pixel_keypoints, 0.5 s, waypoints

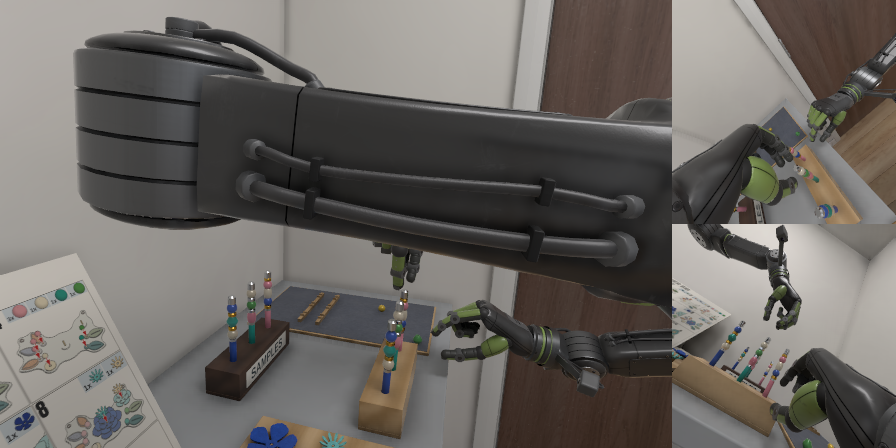R 181 197 690, -90 38 20, -40 -91 -9, 15, tips 15 26 125, 15 68 125, 7 43 74, -10 40 66, -22 39 60. L 97 75 604, -4 98 21, -39 18 -90, 21, tips 15 -28 125, 24 -64 126, 7 -64 126, -10 -41 66, -21 -39 59. Base. Camera 404, 3 -98 -21

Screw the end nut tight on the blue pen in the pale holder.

R667613461607682467597664457t500500500i500501501m500500501r500500500l501499500 L566474420561614411558595430t500501500i500500500m500500500r500500499l499500500 B501500500
